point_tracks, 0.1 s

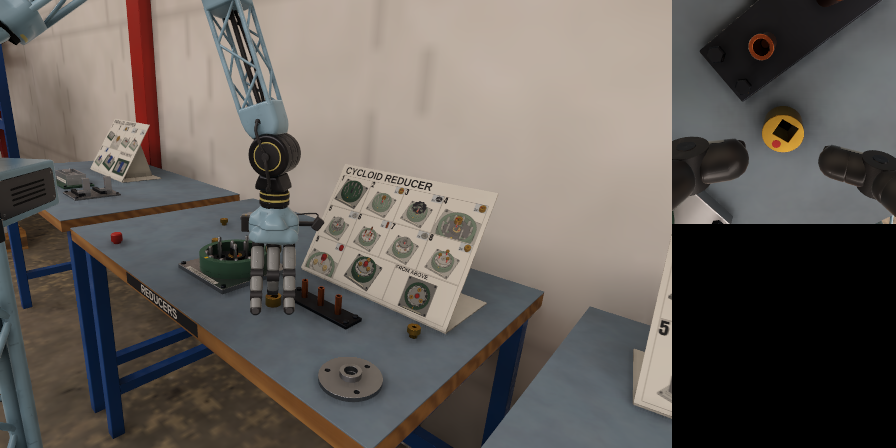R -135 130 886, -6 95 29, 14 30 -95, 45, tips 0 -35 158, 30 125 157, 0 33 160, -30 125 157. Camera 432, 5 -96 -29
0: (272.9, 230.4, 0.851)
1: (271.9, 277.5, 0.916)
2: (271.7, 290.8, 0.855)
3: (0.000, -0.035, 0.158)
4: (0.030, 0.125, 0.157)
5: (0.000, 0.033, 0.160)
6: (-0.030, 0.125, 0.157)

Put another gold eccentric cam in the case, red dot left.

0: (272.6, 231.9, 0.851)
1: (272.3, 279.0, 0.917)
2: (271.9, 292.3, 0.855)
3: (0.000, -0.036, 0.158)
4: (0.030, 0.124, 0.157)
